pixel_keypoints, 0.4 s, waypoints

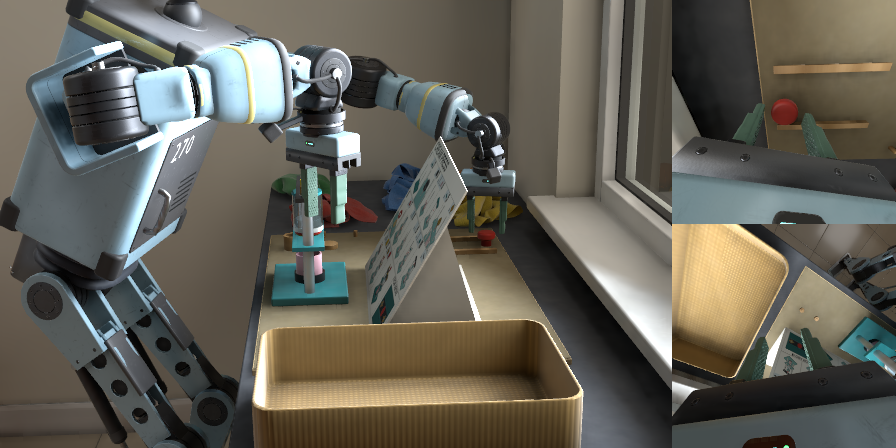R -17 -18 1459, 3 96 28, -70 -19 69, 47. L 321 6 2093, 3 96 28, -97 -4 23, 53. Base. Camera 654, -3 -96 -28

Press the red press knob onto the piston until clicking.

R485361500 L649433502632513502666515502 B500500500
